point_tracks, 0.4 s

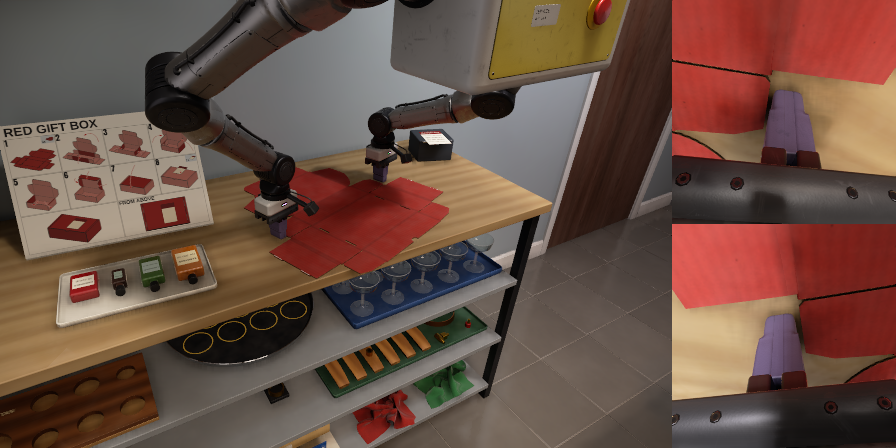R 135 -146 1419, -2 85 52, -65 39 -66, 0. L -143 19 1138, -1 85 52, -65 39 -65, 0. Base. Camera 622, 2 -86 -52
0: (381.7, 138.5, 1.357)
1: (380.9, 174.5, 1.426)
2: (377.1, 176.6, 1.412)
10: (274.4, 187.0, 1.076)
11: (274.2, 232.2, 1.131)
12: (280.1, 228.9, 1.144)
base: (0.000, 0.000, 0.000)

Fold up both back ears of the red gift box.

0: (380.2, 140.0, 1.353)
1: (379.5, 176.0, 1.422)
2: (375.4, 178.2, 1.408)
10: (277.2, 187.0, 1.083)
11: (276.7, 231.9, 1.138)
12: (282.7, 228.6, 1.152)
